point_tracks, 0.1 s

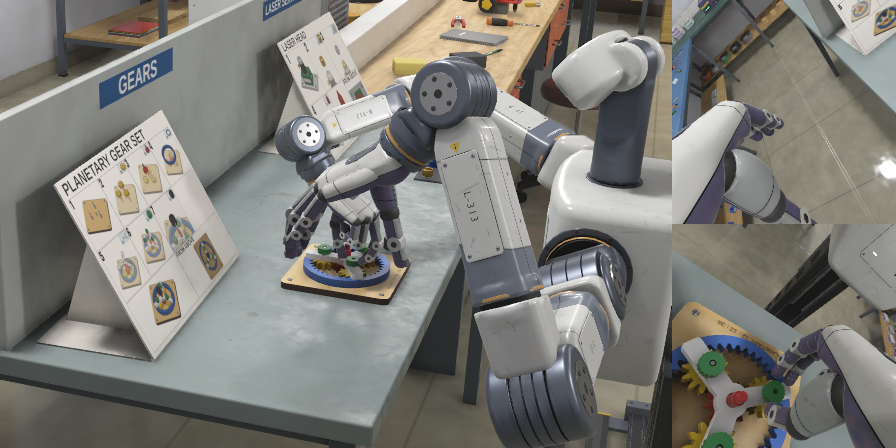R 31 52 1952, -6 93 36, 92 19 -33, 25, tips 15 27 124, 24 67 125, 6 67 125, -10 40 63, -22 40 55. L 15 29 1256, -5 93 37, 96 14 -24, 96, tips 15 12 123, 21 -106 124, 4 -106 125, -13 -107 122, -28 -104 102. Camera 828, 5 -93 -37
0: (356.9, 187.7, 1.909)
1: (340.5, 250.0, 1.960)
2: (364.6, 255.1, 1.945)
3: (0.015, 0.027, 0.124)
4: (0.024, 0.067, 0.125)
5: (0.006, 0.067, 0.125)
6: (-0.010, 0.040, 0.063)
7: (-0.022, 0.040, 0.055)
10: (354.5, 146.7, 1.212)
11: (399.0, 256.5, 1.242)
12: (299.3, 241.1, 1.270)
13: (0.015, 0.012, 0.123)
14: (0.021, -0.106, 0.124)
15: (0.004, -0.106, 0.125)
16: (-0.013, -0.107, 0.122)
17: (-0.028, -0.104, 0.102)

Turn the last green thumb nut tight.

0: (356.8, 188.0, 1.908)
1: (339.9, 252.7, 1.950)
2: (365.5, 252.6, 1.956)
3: (0.014, 0.026, 0.124)
5: (0.006, 0.066, 0.125)
6: (-0.010, 0.040, 0.065)
7: (-0.022, 0.040, 0.057)
10: (354.5, 146.5, 1.212)
11: (399.0, 256.3, 1.243)
12: (299.4, 240.8, 1.270)
